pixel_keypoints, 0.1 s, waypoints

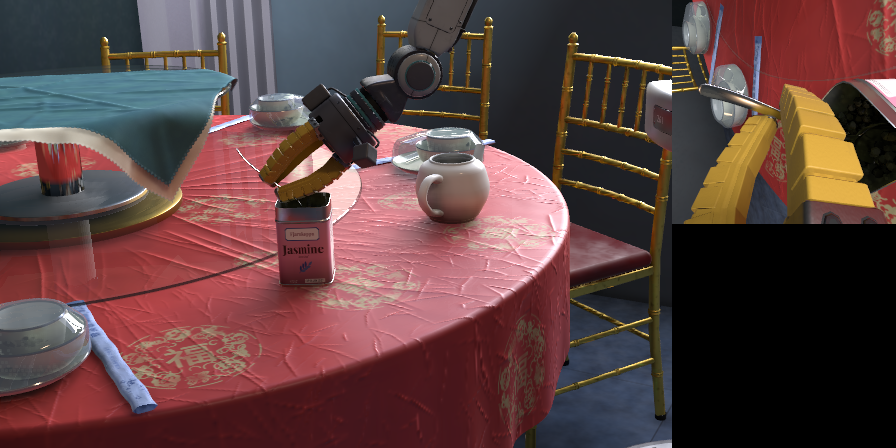R -86 -52 1326, -78 62 8, 43 45 78, 13. Camera 1254, -5 -95 -31

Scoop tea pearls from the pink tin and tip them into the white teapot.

R493347496423432500435446497
